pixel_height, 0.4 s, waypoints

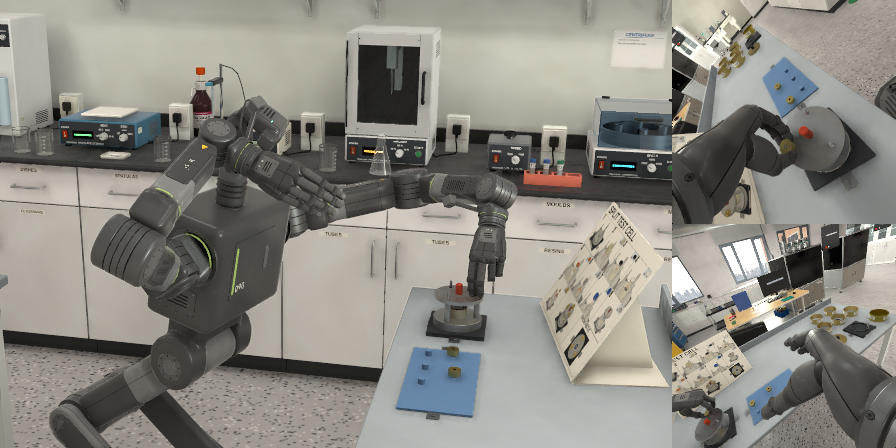R -17 446 1650, 76 58 30, 45 -13 -88, 96, tips 15 -12 123, 21 106 124, 4 106 125, -13 107 122, -28 104 102. L 320 722 1891, 0 100 -1, 28 1 96, 15, tips 19 -31 124, 25 -61 125, 6 -61 124, -10 -43 56, -22 -42 51. Base. Camera 819, 0 29 96, 100 -1 0

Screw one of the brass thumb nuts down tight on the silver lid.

R323193372500500500500 L477288096500513499485t494471487i497516494m500511495r500500500l501500500 B500500500
